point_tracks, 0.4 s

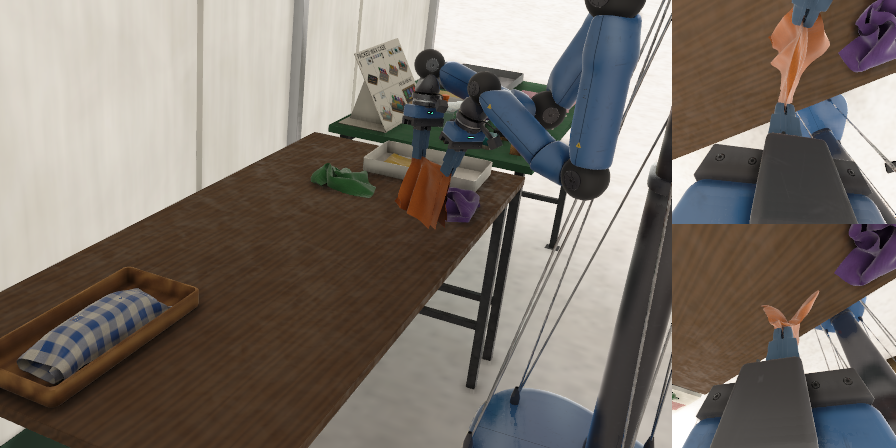R 210 -177 2026, -9 97 23, 85 -5 53, 2. L 270 -131 1931, -29 79 54, 85 -5 53, 2. Base. Camera 1632, 7 -92 -40
0: (423.7, 105.4, 1.998)
1: (414.6, 153.0, 2.020)
2: (421.4, 153.0, 2.032)
10: (466.0, 126.0, 1.866)
11: (450.6, 168.5, 1.936)
12: (443.5, 168.6, 1.925)
base: (0.000, 0.000, 0.000)

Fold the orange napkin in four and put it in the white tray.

0: (443.2, 100.6, 2.023)
1: (429.2, 146.5, 2.047)
2: (436.1, 147.6, 2.054)
10: (470.9, 121.2, 1.876)
11: (455.3, 163.6, 1.947)
12: (447.9, 162.5, 1.940)
